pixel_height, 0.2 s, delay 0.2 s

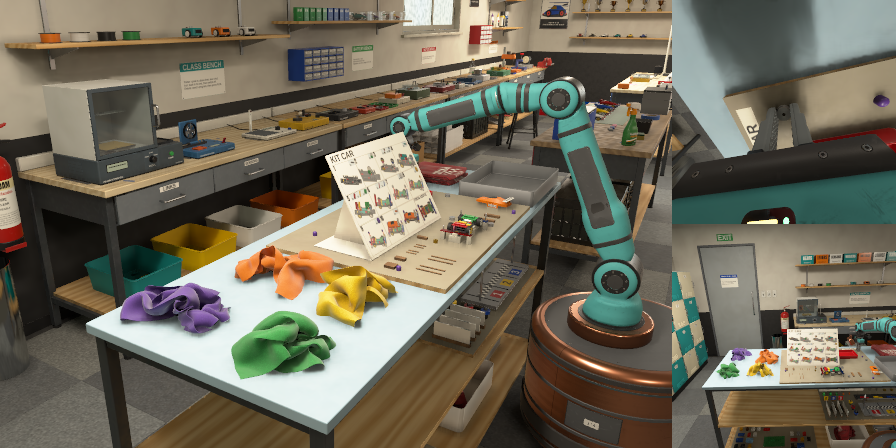R 246 592 2103, 0 100 0, 85 0 -53, 18. Base. Camera 618, 0 33 94, 100 0 0

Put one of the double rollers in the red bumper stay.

R406177060500522501482
